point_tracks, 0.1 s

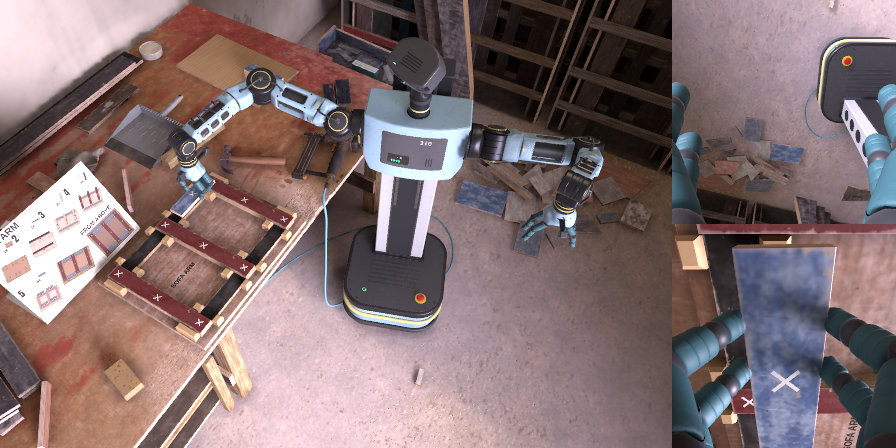R -466 -119 1893, 1 58 81, 86 41 -31, 43, tips 18 -29 130, 19 30 131, -19 30 131, -19 -29 130. L 614 32 1624, 1 59 81, -98 -15 12, 112, tips 19 66 131, 19 -66 131, -19 -66 131, -19 66 131. Base. Camera 2382, -1 -59 -81
0: (188.6, 163.7, 1.796)
1: (189.3, 184.0, 1.903)
2: (203.8, 191.3, 1.883)
3: (0.018, -0.029, 0.130)
4: (0.019, 0.030, 0.131)
5: (-0.019, 0.030, 0.131)
6: (-0.019, -0.029, 0.130)
10: (561.0, 208.7, 1.527)
11: (524.5, 230.6, 1.632)
12: (571.4, 237.4, 1.616)
13: (0.019, 0.066, 0.131)
14: (0.019, -0.066, 0.131)
15: (-0.019, -0.066, 0.131)
16: (-0.019, 0.066, 0.131)
base: (0.000, 0.000, 0.000)

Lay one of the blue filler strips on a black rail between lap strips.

0: (185.6, 164.9, 1.812)
1: (188.5, 185.2, 1.918)
2: (199.5, 190.8, 1.903)
3: (0.019, 0.004, 0.115)
4: (0.019, -0.021, 0.100)
5: (-0.019, -0.020, 0.101)
6: (-0.019, 0.019, 0.102)
